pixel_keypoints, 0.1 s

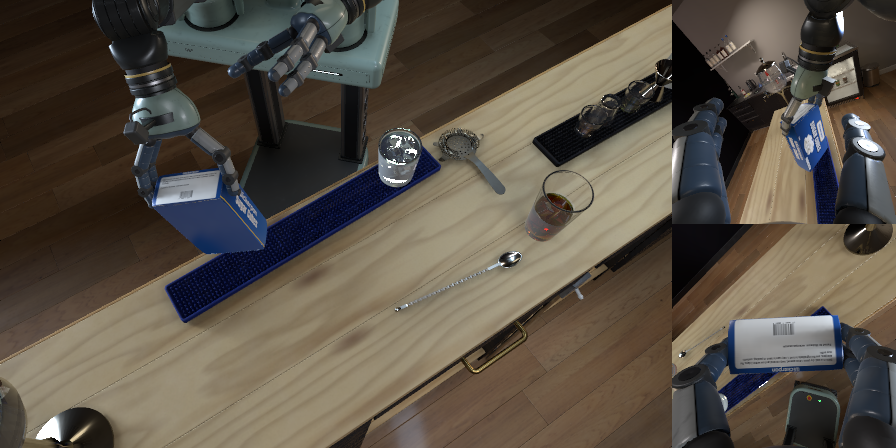R -208 -49 716, 19 85 49, -97 9 22, 106, tips 0 -61 146, 12 62 147, -12 62 147. L -103 -202 660, -70 69 -20, -54 -33 78, 126, tips 0 75 146, 12 -74 147, -12 -74 147. Camera 871, -1 -47 -88

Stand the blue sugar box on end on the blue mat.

R336345523404444539333471508t500524501i500476502m500478501 L502153469422241491466254486i500501500m500500500
